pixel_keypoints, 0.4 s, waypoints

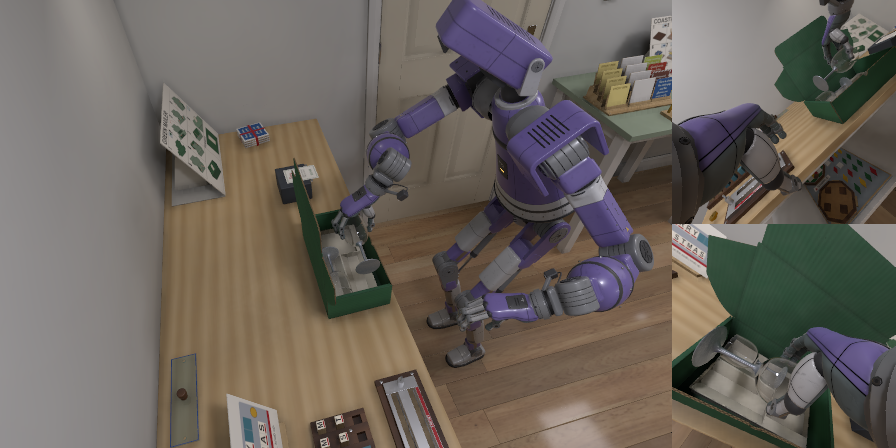R 56 19 1187, 3 72 69, -97 18 -15, 65, tips 15 7 124, 24 86 126, 6 88 125, -11 43 55. L 330 230 993, -39 63 67, 92 31 25, 65, tips 15 -7 124, 21 -87 125, 4 -87 126, -13 -88 122. Base. Camera 1820, -2 -70 -71

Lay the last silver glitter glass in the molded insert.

R517487538529529533506535537t501527497i499487499m499486498r500500500 L672605500652651499624638501t500500500m500500500r500500500 B500500500
